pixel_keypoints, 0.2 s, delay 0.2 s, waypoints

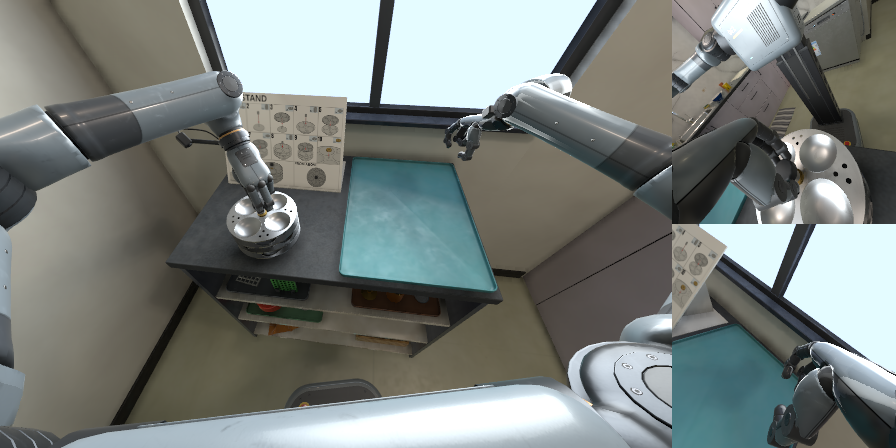R 347 -209 656, -17 65 74, -15 -76 63, 22, tips 17 20 107, 26 73 109, 6 43 74, -13 40 67. L -194 -52 558, -1 64 77, -66 -58 48, 27, tips 17 -24 123, 25 -68 124, 6 -68 125, -13 -42 56. Base. Head -5 50. Camera 546, 0 -64 -77

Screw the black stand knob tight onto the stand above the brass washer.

R643330499621399495612385503t500500500i500500500m500500500r500500500 L407407499414460498431474501t500505500i500494500m500494500r500501505 B500500500
